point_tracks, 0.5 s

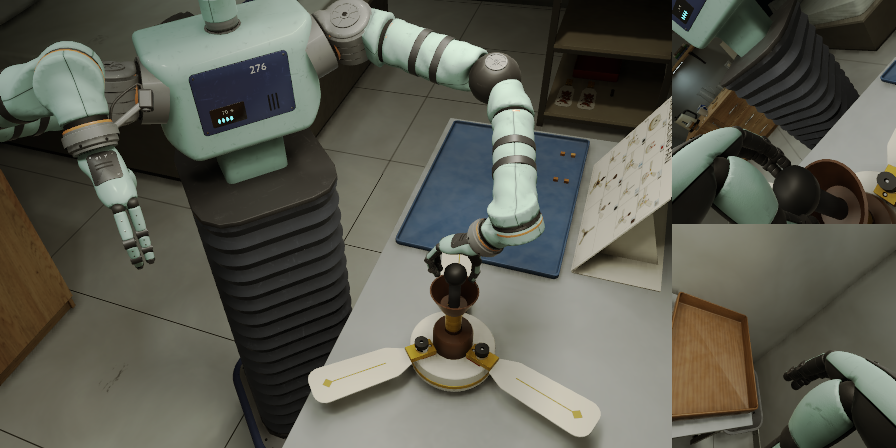R -250 11 807, 10 73 67, 38 60 -71, 81, tips 13 -10 103, 18 89 104, 3 90 105. L 216 89 1155, 10 73 68, 90 23 -38, 49, tips 13 -8 104, 18 -70 105, 4 -70 105. Base. Camera 1938, -10 -73 -67
0: (105.7, 155.9, 0.727)
1: (131.8, 208.9, 0.843)
2: (144.2, 257.2, 0.772)
3: (0.013, -0.010, 0.103)
4: (0.018, 0.089, 0.104)
5: (0.003, 0.090, 0.105)
10: (456.1, 223.7, 1.074)
11: (472.6, 276.9, 1.142)
12: (435.8, 267.0, 1.169)
13: (0.013, -0.008, 0.104)
14: (0.018, -0.070, 0.105)
15: (0.004, -0.070, 0.105)
base: (0.000, 0.000, 0.000)

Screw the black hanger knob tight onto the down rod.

0: (106.2, 155.0, 0.727)
1: (132.1, 208.2, 0.843)
2: (144.5, 256.4, 0.772)
10: (457.0, 223.1, 1.075)
11: (468.1, 266.1, 1.163)
12: (440.7, 276.6, 1.150)
13: (0.013, -0.014, 0.105)
14: (0.018, -0.063, 0.106)
15: (0.004, -0.063, 0.105)
